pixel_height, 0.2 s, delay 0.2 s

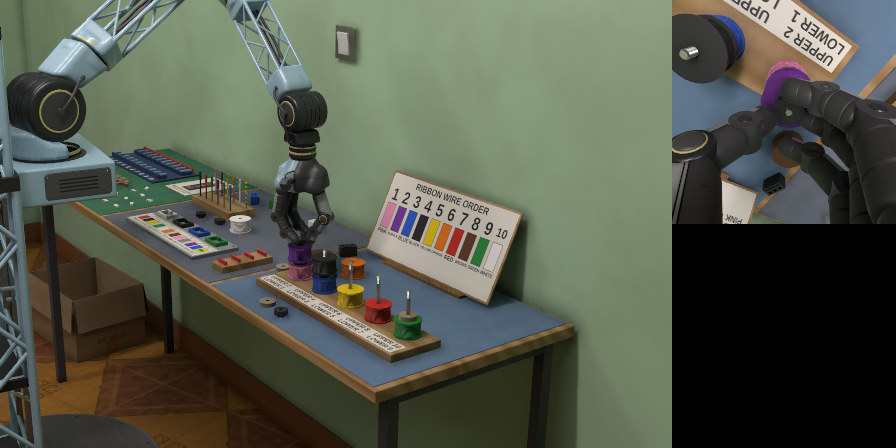R -65 702 2102, 1 100 0, -90 1 43, 20, tips 0 -19 174, 30 6 173, 0 25 179, -30 5 173. Base. Camera 821, 0 31 95, 100 -1 0

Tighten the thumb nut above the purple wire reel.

R300234117500502501502t500499500i500502500m500501500r500502500 B500500500
